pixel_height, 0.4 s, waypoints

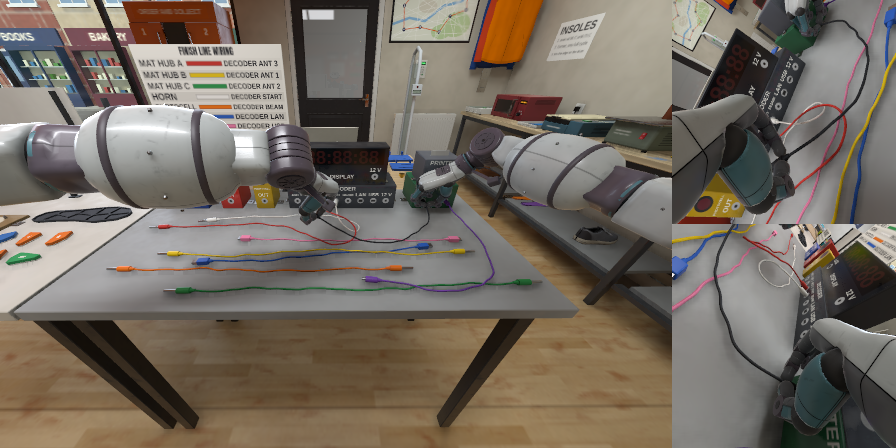R 310 373 692, 1 95 30, -99 -3 14, 0, tips 26 47 132, 28 67 135, 9 55 80. L -59 316 525, -27 92 28, -55 9 -83, 0, tips 24 -43 133, 27 -72 136, 9 -55 80. Base. Head 0 33. Camera 398, 0 54 84, 100 0 0

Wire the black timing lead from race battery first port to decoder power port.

R424204025500501500500t501517492i503484490m500501498 L314216080500500500500t501496499i500503499m500500500 B500500500
